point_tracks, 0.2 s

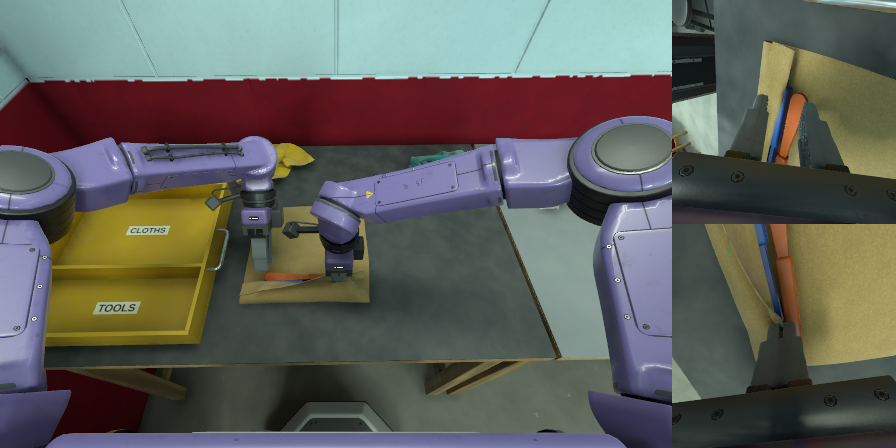R 5 104 654, 0 62 79, 0 -79 62, 2. L -154 78 660, 0 96 29, -1 -29 96, 32. Base. Head 0 54. Camera 638, 0 -58 -81
0: (337.9, 239.6, 0.560)
1: (337.4, 277.2, 0.647)
2: (337.3, 268.0, 0.661)
10: (258.2, 204.8, 0.625)
11: (265.1, 255.0, 0.685)
12: (259.8, 265.0, 0.636)
base: (0.000, 0.000, 0.000)
head: (0.000, 0.951)

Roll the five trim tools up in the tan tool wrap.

0: (338.4, 230.2, 0.574)
1: (337.8, 275.0, 0.648)
2: (337.7, 267.3, 0.663)
10: (255.0, 211.9, 0.596)
11: (264.6, 256.5, 0.676)
12: (258.8, 272.5, 0.624)
head: (-0.003, 0.949)
